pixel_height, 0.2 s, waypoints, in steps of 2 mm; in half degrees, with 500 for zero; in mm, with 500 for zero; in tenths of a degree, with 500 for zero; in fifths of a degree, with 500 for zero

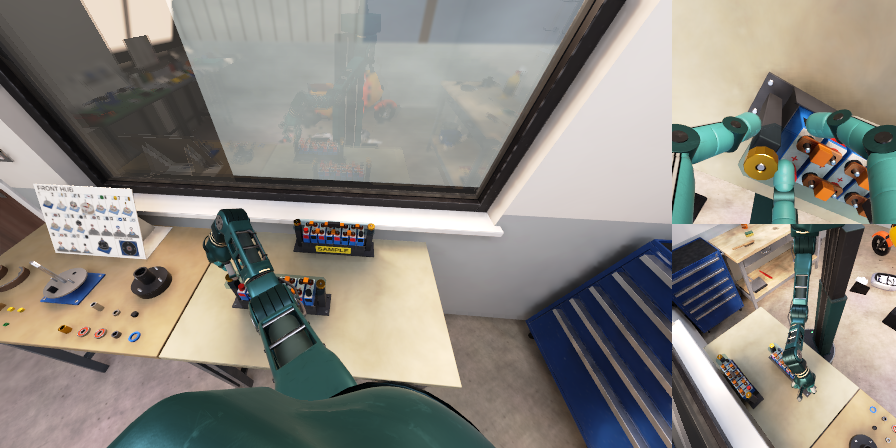R -341 646 417, 0 100 0, 100 0 -8, 43, tips 0 -30 152, 25 15 152, -26 15 153. Base. Head 34 46. Camera 1651, 0 72 70, 100 0 0

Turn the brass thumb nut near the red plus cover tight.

R231270502500500500503t500500500i500499500m495502501 B500500500
